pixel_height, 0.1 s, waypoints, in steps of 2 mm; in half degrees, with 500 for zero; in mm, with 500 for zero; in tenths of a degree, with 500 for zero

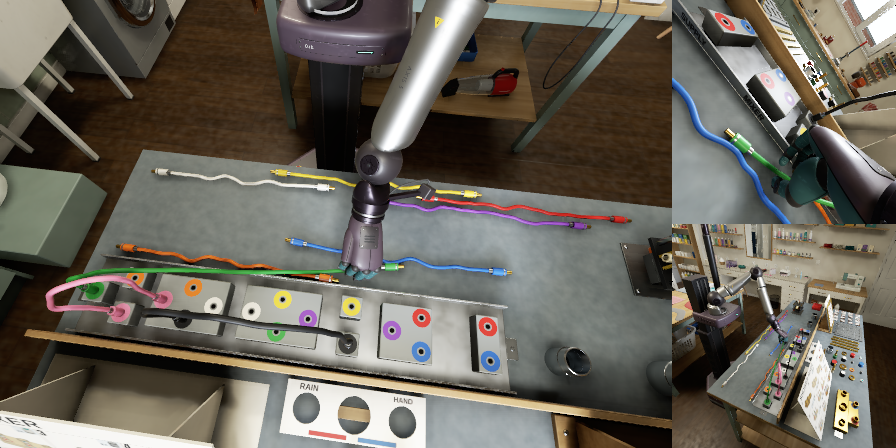R 51 618 187, -21 98 -1, 5 0 -100, 8, tips 15 30 124, 16 63 125, 7 43 75, -10 40 66, -21 39 59. Base. Camera 1506, 1 91 42, 100 -1 0

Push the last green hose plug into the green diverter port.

R358265441500501500501t500500500i500500500m500500500l500500500 B500499500
